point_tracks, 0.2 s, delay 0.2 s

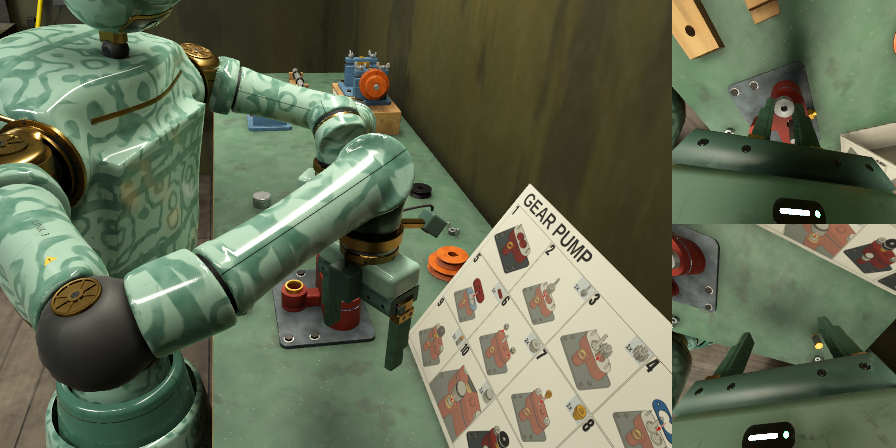R 31 131 684, -4 86 50, 69 39 -61, 90. L -7 31 981, -4 86 51, 93 22 -30, 26. Base. Camera 607, 4 -86 -50
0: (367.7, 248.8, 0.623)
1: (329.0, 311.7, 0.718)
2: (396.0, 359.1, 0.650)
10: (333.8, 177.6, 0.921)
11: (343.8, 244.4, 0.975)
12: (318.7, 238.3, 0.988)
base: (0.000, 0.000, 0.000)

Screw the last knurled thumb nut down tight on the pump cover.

10: (333.6, 177.8, 0.921)
11: (347.6, 245.6, 0.973)
12: (314.3, 237.5, 0.991)
